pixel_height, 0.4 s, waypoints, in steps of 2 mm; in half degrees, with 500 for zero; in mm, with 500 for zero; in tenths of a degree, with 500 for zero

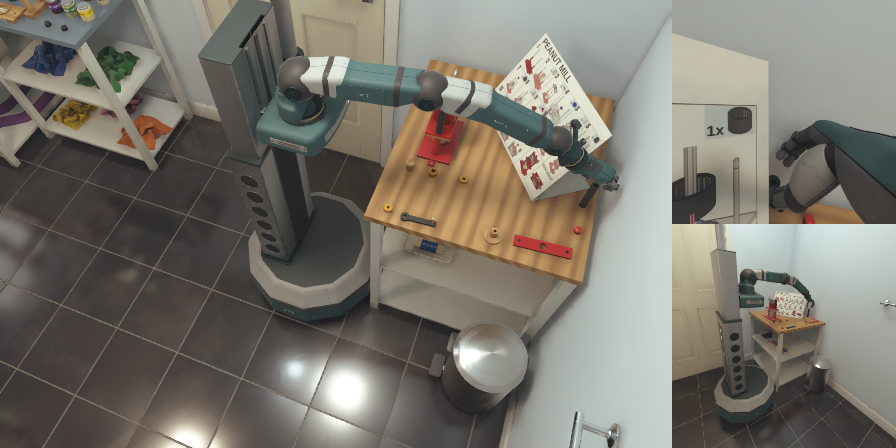R 671 1231 848, 33 91 25, 77 -10 -63, 40, tips 15 19 125, 24 75 125, 7 74 126. Base. Camera 2125, -5 86 51, 100 6 0

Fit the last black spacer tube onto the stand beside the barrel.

R594185432500500500500t500500500i500500500m500500500
